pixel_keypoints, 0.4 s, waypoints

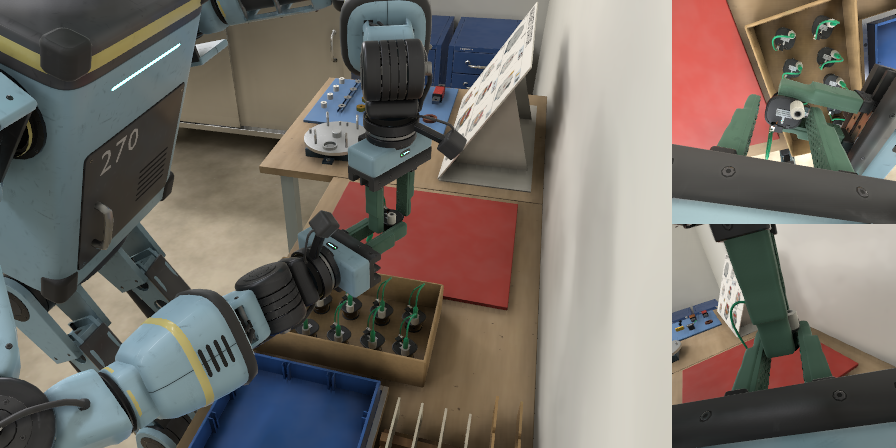R 75 3 805, 74 -42 53, 67 40 -62, 25. L 75 -13 797, 5 80 59, -73 43 -53, 45. Base. Camera 667, -4 -80 -60

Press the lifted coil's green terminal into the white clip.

R488560500546497490557505510 L540334505526468499559442498
